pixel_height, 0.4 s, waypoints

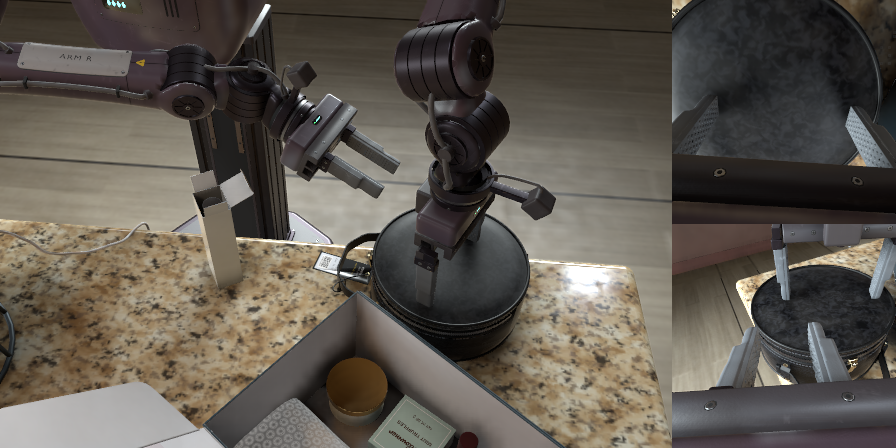R 54 627 641, 84 32 -44, -46 0 -89, 40. L 134 665 528, 3 100 -2, -56 0 -83, 110. Camera 759, -1 75 66, 100 1 0

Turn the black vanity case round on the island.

R382177130499499499500 L455267079501456501501
